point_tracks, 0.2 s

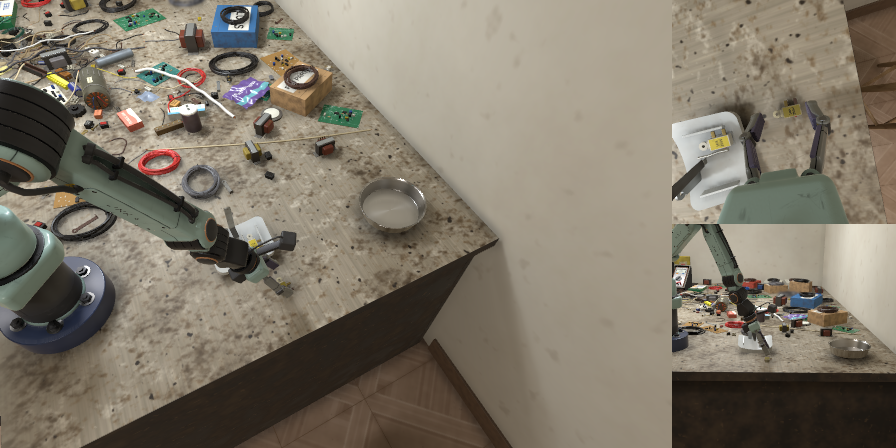R -106 101 718, 36 36 86, 48 72 -50, 55. Camera 681, 5 -60 -80
0: (241.6, 258.7, 0.614)
1: (270.4, 261.3, 0.736)
2: (286.5, 292.8, 0.699)

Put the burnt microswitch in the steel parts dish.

0: (241.2, 259.3, 0.614)
1: (270.4, 261.6, 0.736)
2: (286.6, 293.1, 0.699)
